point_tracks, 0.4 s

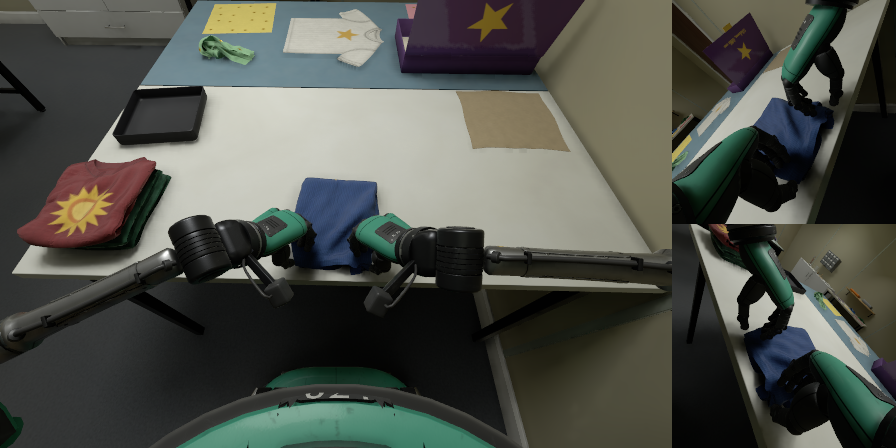R 57 65 529, -5 48 88, -59 -72 36, 26, tips 15 27 124, 21 67 125, 4 67 126, -12 68 122, -28 70 110. L -72 55 536, 5 48 88, -60 72 -35, 26, tips 15 -27 124, 21 -67 125, 4 -67 125, -13 -68 122, -28 -70 110. Base. Head 0 51. Camera 1298, 0 -54 -84
0: (377.4, 227.9, 0.423)
1: (373.8, 267.5, 0.520)
2: (358.2, 248.7, 0.537)
3: (0.015, 0.027, 0.124)
4: (0.021, 0.067, 0.125)
5: (0.004, 0.067, 0.126)
6: (-0.012, 0.068, 0.122)
7: (-0.028, 0.070, 0.110)
10: (282.7, 221.8, 0.430)
11: (288.4, 261.7, 0.528)
12: (304.3, 243.4, 0.544)
13: (0.015, -0.027, 0.124)
14: (0.021, -0.067, 0.125)
15: (0.004, -0.067, 0.125)
16: (-0.013, -0.068, 0.122)
17: (-0.028, -0.070, 0.110)
base: (0.000, 0.000, 0.000)
head: (0.001, 0.892)

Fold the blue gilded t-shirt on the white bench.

0: (377.0, 229.0, 0.427)
1: (373.6, 268.2, 0.524)
2: (358.0, 249.3, 0.540)
3: (0.015, 0.026, 0.124)
4: (0.021, 0.068, 0.125)
7: (-0.028, 0.069, 0.110)
10: (282.8, 222.8, 0.433)
11: (288.5, 262.4, 0.530)
12: (304.3, 244.1, 0.546)
13: (0.015, -0.026, 0.124)
14: (0.021, -0.068, 0.125)
head: (0.001, 0.891)
